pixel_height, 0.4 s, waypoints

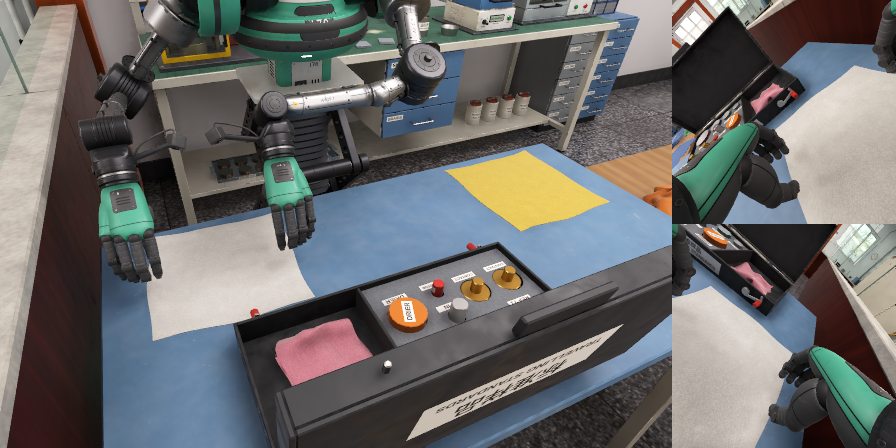R -307 499 540, 1 100 -4, 40 -4 -92, 40, tips 15 20 125, 21 75 125, 4 74 125, -13 75 122, -27 77 109. L -96 499 618, 1 100 -4, -30 4 95, 40, tips 15 -19 124, 21 -75 125, 4 -75 125, -12 -75 122, -28 -77 109. Base. Camera 546, 0 61 79, 100 -1 0

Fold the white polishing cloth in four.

R154275016500500500499t500500500i500501500m500500500r500501500l500501500 L281246016500500500499t500500500i500500500m500501500r500500500l500500500 B500500500
